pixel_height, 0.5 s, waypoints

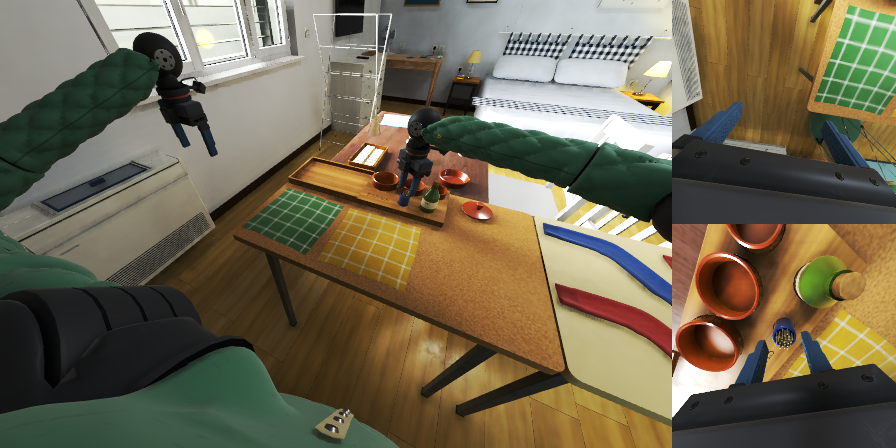R 242 439 631, 0 100 0, 36 0 -93, 47. L -397 288 621, 0 100 0, 88 0 -48, 110. Base. Camera 528, 0 69 72, 100 0 0

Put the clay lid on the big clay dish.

R429165176500500500496 L197146240500500500500 B500500500
